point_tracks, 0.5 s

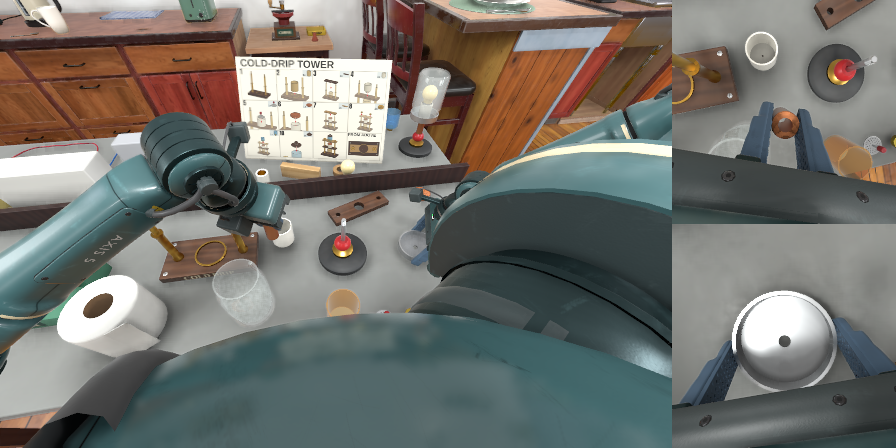R 208 53 640, -29 57 77, 19 -75 63, 90. L -117 -5 434, 10 28 95, 97 20 -16, 22. Base. Head -38 50. Camera 540, 0 -64 -77
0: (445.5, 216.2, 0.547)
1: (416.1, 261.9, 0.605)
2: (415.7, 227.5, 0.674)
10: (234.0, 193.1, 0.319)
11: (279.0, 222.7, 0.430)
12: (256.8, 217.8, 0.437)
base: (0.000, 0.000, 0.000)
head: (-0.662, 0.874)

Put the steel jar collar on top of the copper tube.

0: (445.5, 216.1, 0.547)
1: (416.1, 260.9, 0.607)
2: (415.7, 228.4, 0.672)
10: (313.0, 177.5, 0.361)
11: (339.3, 211.0, 0.467)
12: (322.9, 204.1, 0.479)
head: (-0.660, 0.873)
